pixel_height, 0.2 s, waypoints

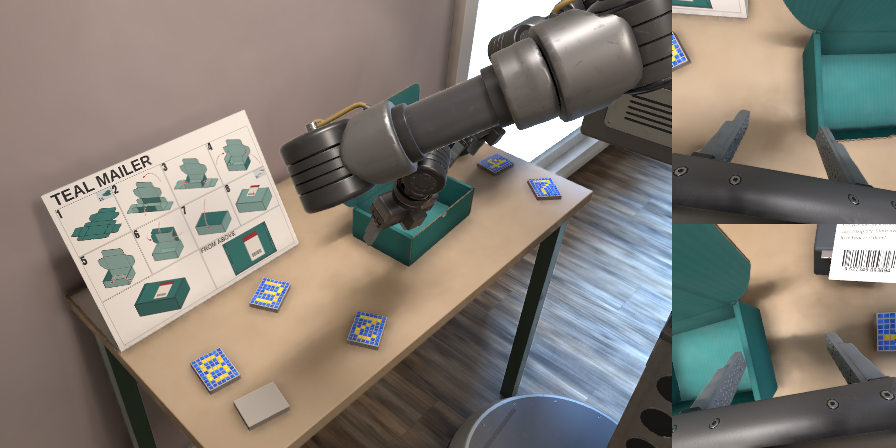R 287 771 1215, -37 91 17, 67 13 73, 92. L 101 761 932, -24 92 32, 83 2 56, 77. Camera 875, 0 62 78, 100 0 0

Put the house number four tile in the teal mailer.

R479148096499510493500 L379255106494534498500
